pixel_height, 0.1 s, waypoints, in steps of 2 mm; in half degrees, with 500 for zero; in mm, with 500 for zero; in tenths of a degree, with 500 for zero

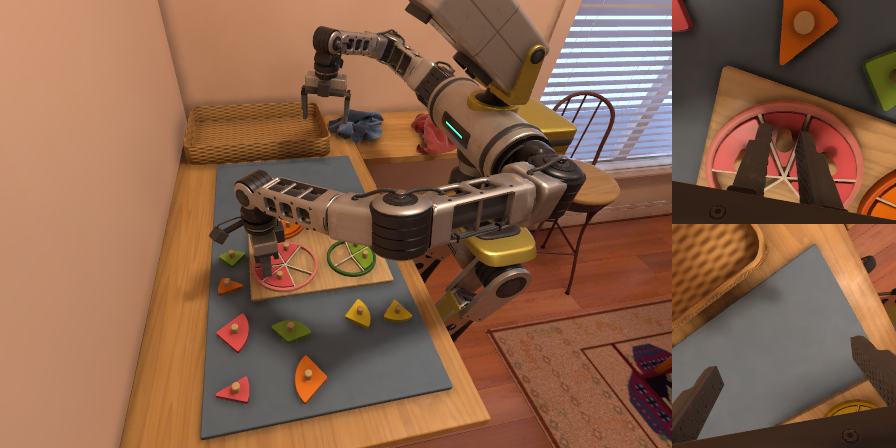R -12 471 1022, 0 100 0, 99 0 -16, 110. L -130 608 544, 1 100 0, -31 0 95, 22. Base. Camera 1497, 3 66 75, 100 -4 0

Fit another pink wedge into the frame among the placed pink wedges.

R324116513501499499500 L264260455 B500500500
